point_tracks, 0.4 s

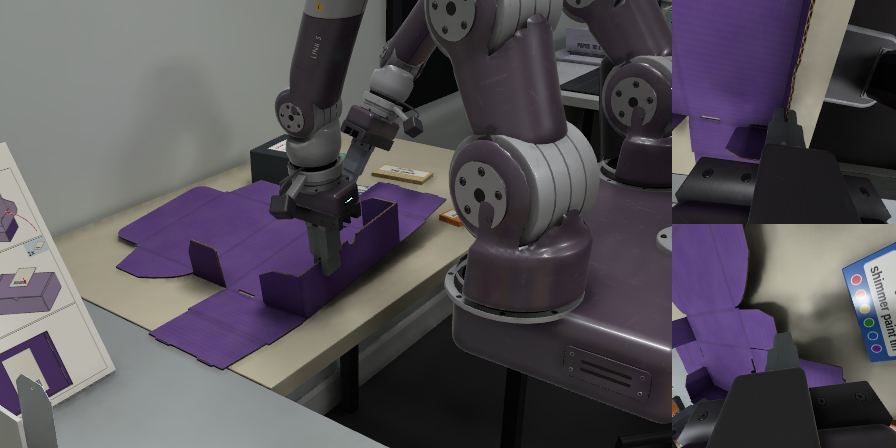R 18 -75 1348, -42 89 17, 56 10 82, 0. L -12 51 1059, 9 86 50, 79 24 -57, 3. Base. Camera 543, -1 -92 -40
0: (375.4, 115.1, 1.327)
1: (342.5, 178.3, 1.339)
2: (348.9, 180.0, 1.356)
10: (316.7, 182.1, 0.999)
11: (332.8, 263.4, 1.053)
12: (319.7, 258.9, 1.065)
base: (0.000, 0.000, 0.000)

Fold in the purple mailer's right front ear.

0: (372.9, 136.6, 1.347)
1: (336.8, 196.7, 1.354)
2: (343.0, 199.1, 1.370)
10: (316.3, 182.0, 0.999)
11: (332.1, 262.9, 1.053)
12: (320.4, 259.0, 1.064)
